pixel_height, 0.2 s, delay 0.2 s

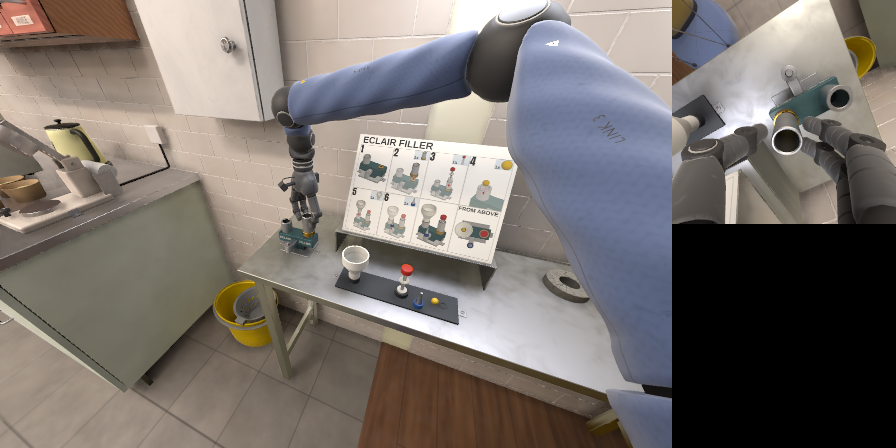R -98 426 650, 0 100 0, -58 0 81, 43, tips 0 -33 177, 15 33 178, -15 31 178. Camera 563, 0 57 82, 100 0 0

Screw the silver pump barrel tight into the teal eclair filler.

R307217138501405500502t500498500i500499500m500501500
